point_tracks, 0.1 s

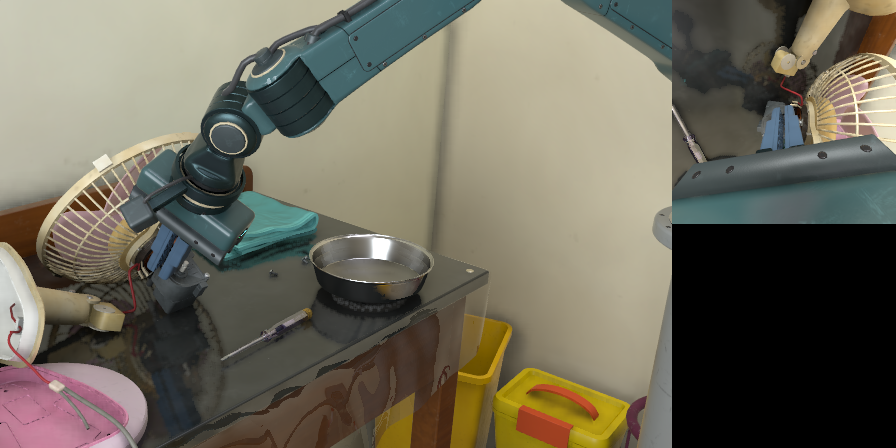R -182 41 881, -43 61 66, -80 -60 3, 5. Camera 426, 4 -94 -35
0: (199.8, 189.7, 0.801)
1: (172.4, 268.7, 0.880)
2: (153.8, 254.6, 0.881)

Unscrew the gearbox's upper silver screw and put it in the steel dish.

0: (200.0, 190.3, 0.800)
1: (172.9, 269.6, 0.880)
2: (153.3, 253.8, 0.881)
